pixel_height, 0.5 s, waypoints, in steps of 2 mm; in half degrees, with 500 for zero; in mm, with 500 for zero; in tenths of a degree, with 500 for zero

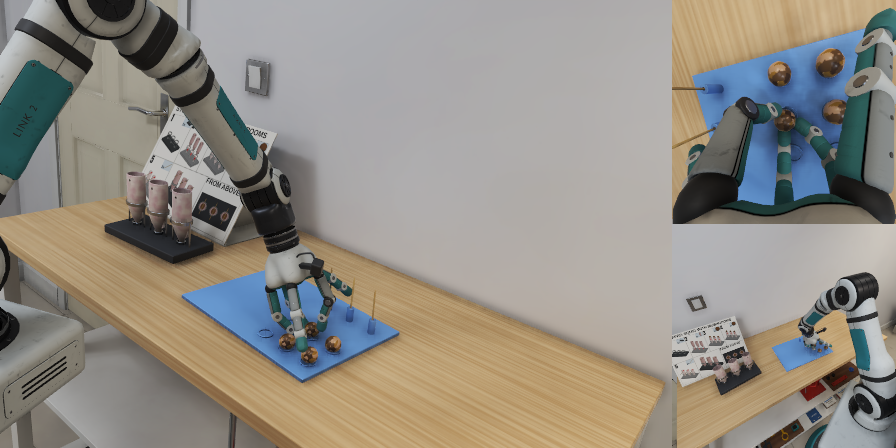R 12 521 911, 40 90 -15, -85 43 31, 23, tips 0 -18 147, 109 -35 133, 12 16 147, -12 17 147, -111 -36 130. Base. Camera 1372, 4 34 94, 99 -11 0

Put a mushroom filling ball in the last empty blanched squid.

R309306442500499500485t500508495i492503507m494493495r505493495l511504508 B500500500
